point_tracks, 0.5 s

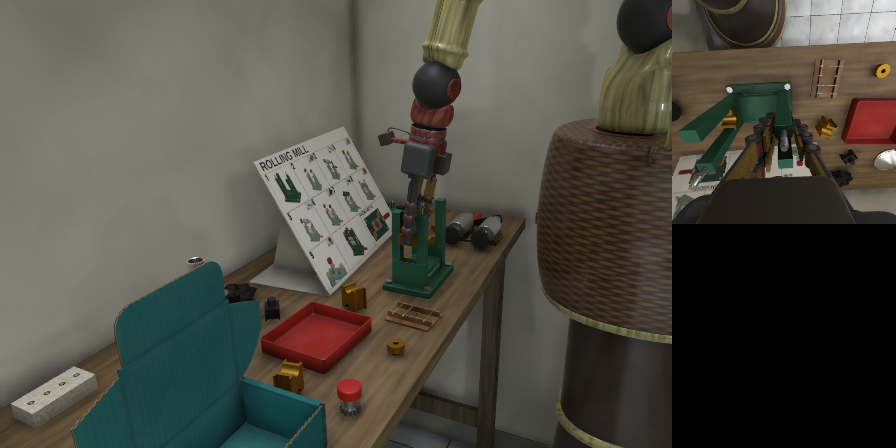R 145 14 1038, -10 92 39, -49 29 -82, 27. Camera 490, -5 -94 -33
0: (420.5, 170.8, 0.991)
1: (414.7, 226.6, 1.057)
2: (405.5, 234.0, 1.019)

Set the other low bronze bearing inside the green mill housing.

0: (420.4, 189.3, 1.003)
1: (413.4, 244.4, 1.064)
2: (406.8, 250.1, 1.036)
